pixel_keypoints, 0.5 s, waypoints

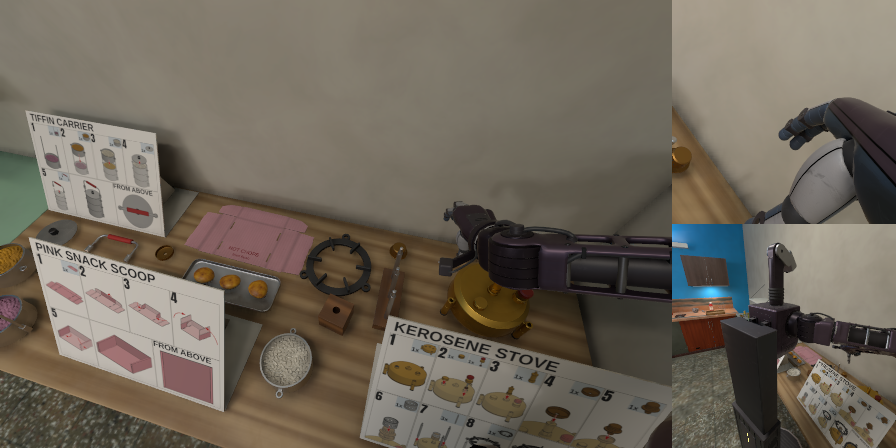R 226 24 595, 9 39 92, -5 -92 39, 70, tips 12 -2 104, 20 81 105, 5 80 105, -8 34 56, -18 32 50. Base. Camera 756, 0 -62 -78

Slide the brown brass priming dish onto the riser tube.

R571488522579539537551489516t500500500i500500500m500500500r500500499l499500499 B500500500
